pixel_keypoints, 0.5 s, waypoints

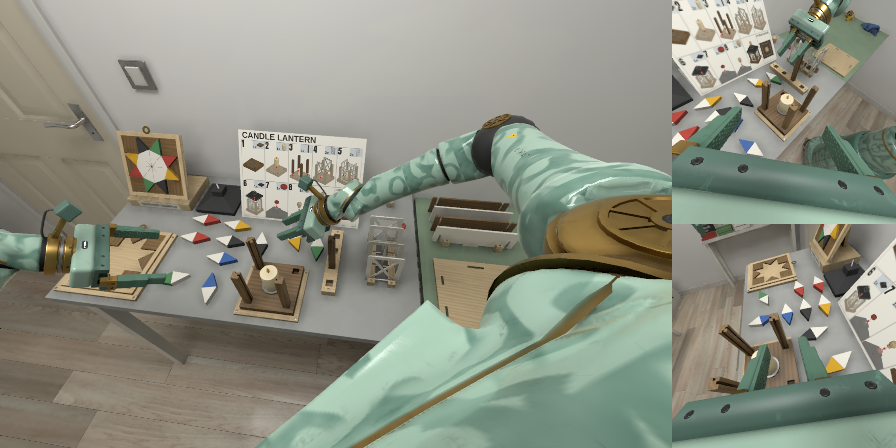R -129 11 705, -81 30 51, 13 -75 65, 39. L -363 62 555, 72 9 69, 47 67 -57, 110. Base. Head -38 49. Camera 1544, 0 -66 -76

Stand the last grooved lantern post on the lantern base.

R534484513494522515496495515 L238544500 B500500500 E501500
